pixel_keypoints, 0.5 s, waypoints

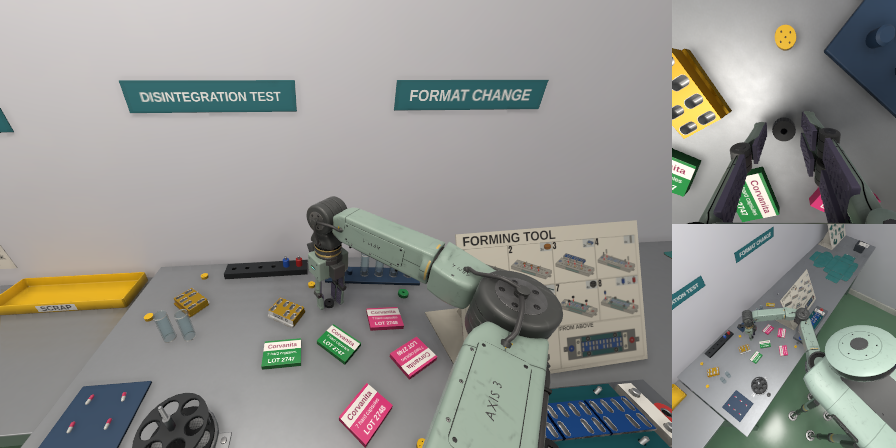R -18 195 695, 0 87 49, 82 -28 50, 39. Base. Camera 539, 0 -87 -49

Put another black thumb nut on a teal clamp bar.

R491556502486616509498606496 B500500500
